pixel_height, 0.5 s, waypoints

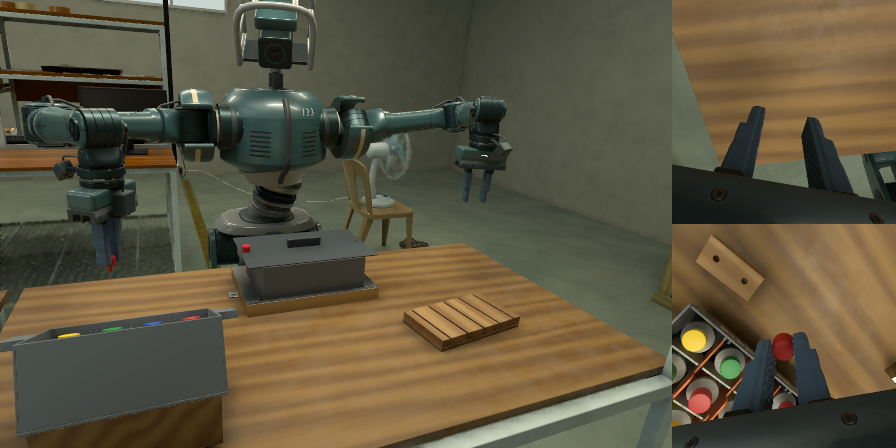R -363 308 690, -2 100 0, 15 1 99, 17. L 358 267 1066, 0 100 1, -100 0 -3, 33. Base. Camera 492, 2 32 95, 100 -6 0

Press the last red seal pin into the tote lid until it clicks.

R222239175500500499492 L473196225 B500500500
